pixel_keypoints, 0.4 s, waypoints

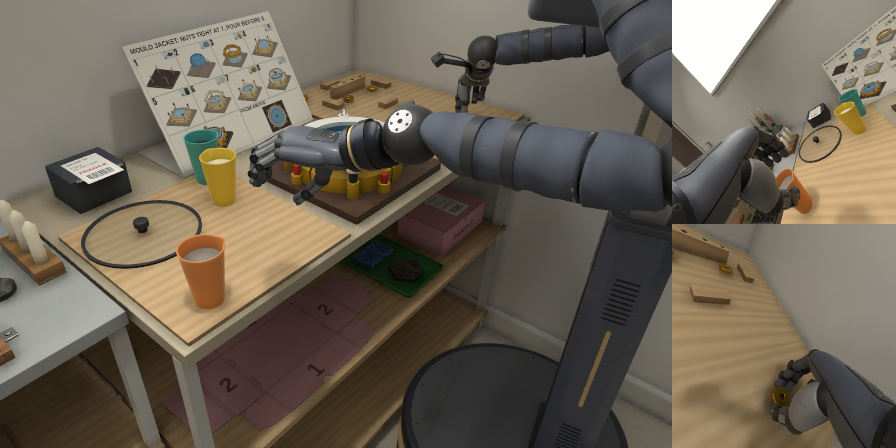R 337 -293 1437, 0 83 56, 11 -56 82, 21, tips 15 27 124, 24 63 126, 6 65 125, -10 40 63, -21 39 56. L -77 -57 789, -46 61 64, 81 59 2, 44, tips 15 -18 124, 21 -76 125, 4 -77 125, -12 -77 121, -27 -78 109. Base. Camera 1396, -1 -83 -56

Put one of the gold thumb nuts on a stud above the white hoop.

R627249464622320470620315462t501514497i499492498m500494498r500500496l500501497 L483351500466460500429420500t500500500i500500500m500500500r500500500l500500500 B500500500
